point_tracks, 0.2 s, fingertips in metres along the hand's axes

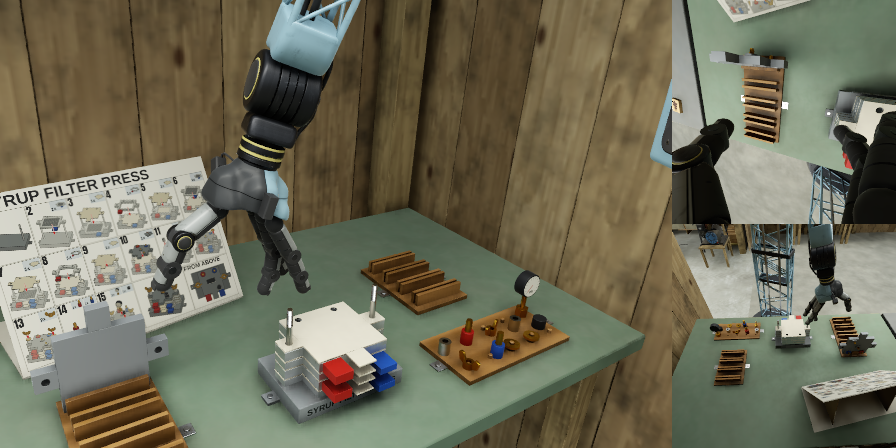R -165 77 808, -34 91 25, 76 11 64, 137, tips 0 -81 176, 30 123 159, 0 80 179, -30 125 157. Base. Camera 1481, 6 -91 -40
0: (244.0, 199.7, 0.778)
1: (165.1, 274.9, 0.758)
2: (264.6, 280.5, 0.859)
3 thumb: (0.000, -0.081, 0.176)
4 index: (0.030, 0.123, 0.159)
5 middle: (0.000, 0.080, 0.179)
6 ring: (-0.030, 0.125, 0.157)
base: (0.000, 0.000, 0.000)

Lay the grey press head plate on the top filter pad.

0: (215.6, 197.9, 0.778)
1: (139.6, 277.8, 0.758)
2: (246.5, 278.1, 0.859)
3 thumb: (0.000, -0.083, 0.176)
4 index: (0.030, 0.125, 0.157)
6 ring: (-0.030, 0.124, 0.157)
